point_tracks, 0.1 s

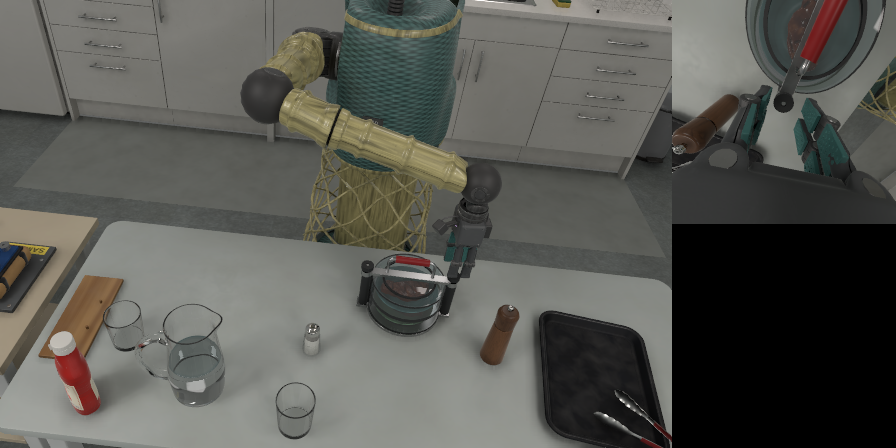R 285 92 1298, -6 76 64, 0 -65 76, 42. Base. Camera 1071, 7 -76 -65
0: (467.7, 223.1, 1.220)
1: (458.9, 271.5, 1.274)
2: (454.4, 253.0, 1.321)
base: (0.000, 0.000, 0.000)

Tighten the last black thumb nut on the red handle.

0: (468.5, 204.5, 1.200)
1: (461.0, 260.5, 1.239)
2: (453.5, 230.6, 1.316)
